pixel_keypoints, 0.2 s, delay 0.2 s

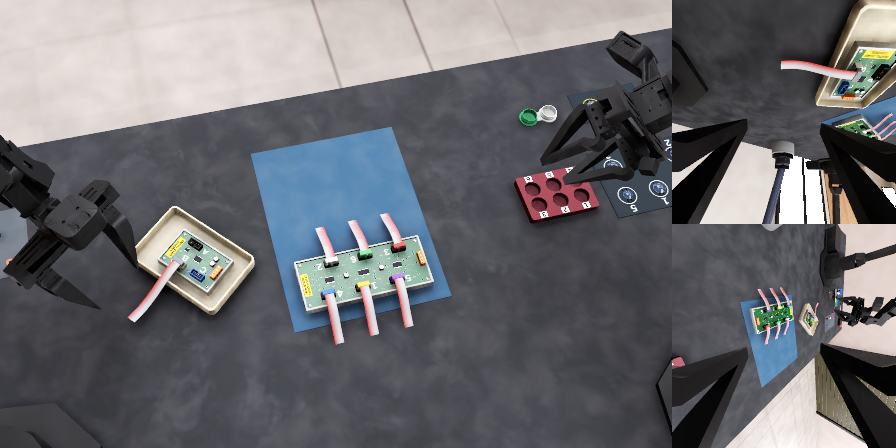R 266 -69 858, -77 42 48, -61 -27 -74, 66. L -274 71 892, 49 69 54, 56 -72 41, 66. Camera 959, 4 -46 -89

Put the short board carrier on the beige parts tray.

R822337500735428498709394502 L206488493297553493251628495
